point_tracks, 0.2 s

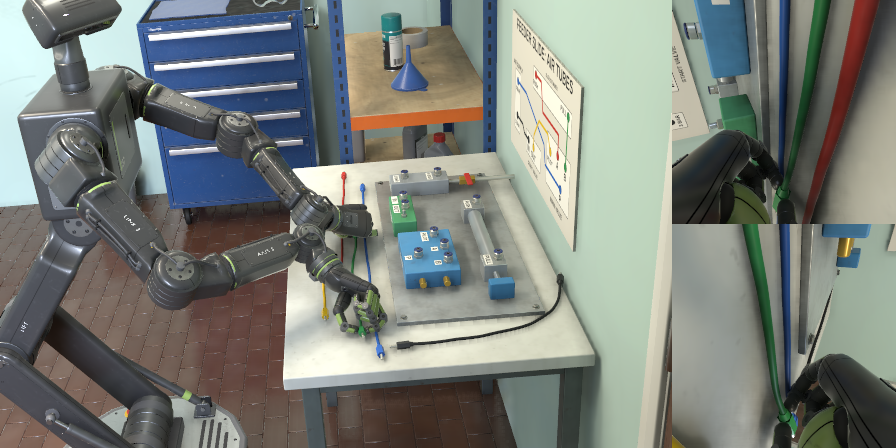R 50 218 1709, 4 90 -43, 100 -3 2, 2, tips 18 36 105, 18 61 106, 6 45 62, -10 42 56, -22 42 51. L 46 25 2089, 0 18 98, -100 1 0, 2, tips 18 -35 106, 19 -60 106, 6 -45 63, -10 -42 56, -22 -42 51. Base. Camera 1802, -8 -89 -46
0: (357.7, 277.6, 1.761)
1: (354.9, 334.6, 1.709)
2: (366.3, 334.2, 1.709)
3: (0.018, 0.036, 0.105)
4: (0.018, 0.061, 0.106)
5: (0.006, 0.045, 0.062)
6: (-0.010, 0.042, 0.056)
7: (-0.022, 0.042, 0.051)
10: (355.4, 224.4, 1.971)
11: (349.5, 233.5, 2.089)
12: (358.8, 233.4, 2.089)
13: (0.018, -0.035, 0.106)
14: (0.019, -0.060, 0.106)
15: (0.006, -0.045, 0.063)
16: (-0.010, -0.042, 0.056)
17: (-0.022, -0.042, 0.051)
base: (0.000, 0.000, 0.000)

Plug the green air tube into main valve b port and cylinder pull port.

0: (357.8, 279.2, 1.759)
1: (354.8, 336.3, 1.707)
2: (365.1, 336.1, 1.707)
3: (0.020, 0.051, 0.097)
4: (0.021, 0.046, 0.099)
5: (0.006, 0.045, 0.063)
6: (-0.010, 0.043, 0.057)
7: (-0.021, 0.041, 0.052)
10: (355.7, 224.9, 1.975)
11: (349.6, 233.8, 2.093)
12: (358.0, 233.7, 2.093)
13: (0.020, -0.052, 0.097)
14: (0.022, -0.045, 0.099)
16: (-0.010, -0.043, 0.056)
17: (-0.021, -0.042, 0.051)
